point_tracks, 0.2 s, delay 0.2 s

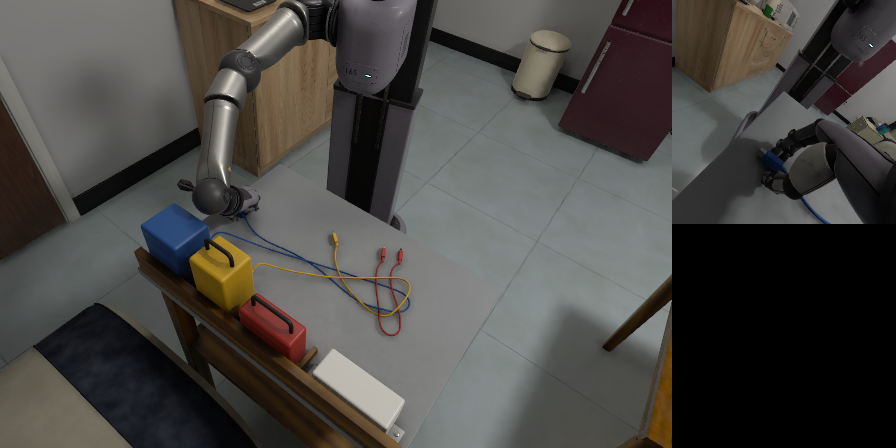R -224 -28 1061, -21 50 84, 63 -58 51, 20, tips 12 16 104, 20 48 105, 5 49 105, -8 34 55. Base. Camera 788, 7 -68 -73
0: (241.9, 181.5, 0.960)
1: (233.5, 215.8, 1.051)
2: (246.0, 206.2, 1.071)
3: (0.012, 0.016, 0.104)
4: (0.020, 0.048, 0.105)
5: (0.005, 0.049, 0.105)
6: (-0.008, 0.034, 0.055)
base: (0.000, 0.000, 0.000)

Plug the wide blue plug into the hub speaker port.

0: (241.9, 181.6, 0.960)
1: (236.6, 213.4, 1.056)
2: (242.9, 208.5, 1.066)
3: (0.015, 0.045, 0.101)
4: (0.020, 0.048, 0.106)
